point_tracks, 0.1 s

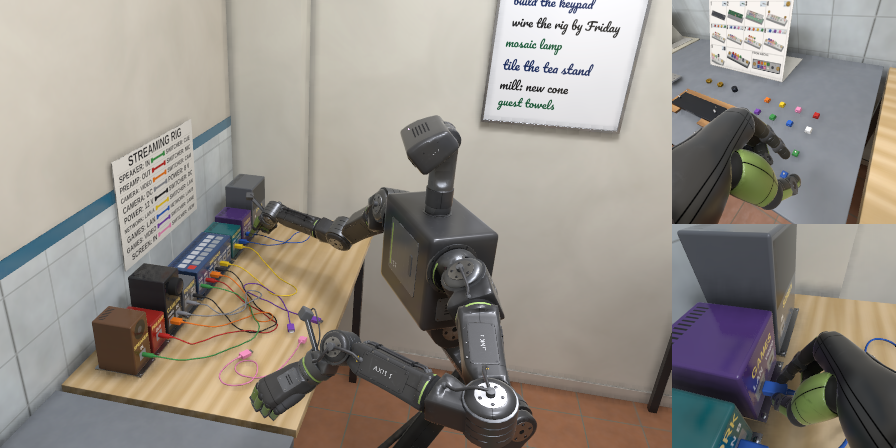R -318 33 2230, -61 63 48, 28 -39 88, 1, tips 13 37 124, 16 60 126, 6 45 63, -11 43 56, -22 42 51. L -144 366 1214, -31 62 72, 83 -20 53, 10, tips 15 -29 124, 15 -65 126, 6 -43 74, -10 -40 66, -21 -39 59. Base. Camera 1826, 4 -91 -42
0: (268.6, 211.2, 2.173)
1: (250.0, 232.7, 2.221)
2: (252.2, 230.5, 2.239)
3: (0.013, 0.037, 0.124)
4: (0.016, 0.060, 0.126)
5: (0.006, 0.045, 0.063)
6: (-0.011, 0.043, 0.056)
7: (-0.022, 0.042, 0.051)
10: (279.4, 375.2, 1.127)
11: (271.6, 397.7, 1.222)
12: (258.6, 402.9, 1.206)
13: (0.015, -0.029, 0.124)
14: (0.015, -0.065, 0.126)
15: (0.006, -0.043, 0.074)
16: (-0.010, -0.040, 0.066)
17: (-0.021, -0.039, 0.059)
base: (0.000, 0.000, 0.000)

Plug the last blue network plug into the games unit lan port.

0: (265.9, 211.2, 2.172)
1: (247.1, 232.6, 2.220)
2: (249.3, 230.5, 2.238)
3: (0.020, 0.066, 0.110)
4: (0.022, 0.028, 0.110)
6: (-0.011, 0.044, 0.055)
7: (-0.021, 0.042, 0.051)
10: (278.9, 375.3, 1.128)
11: (271.2, 397.7, 1.222)
12: (258.4, 402.9, 1.206)
13: (0.014, -0.029, 0.124)
15: (0.006, -0.043, 0.073)
16: (-0.010, -0.040, 0.065)
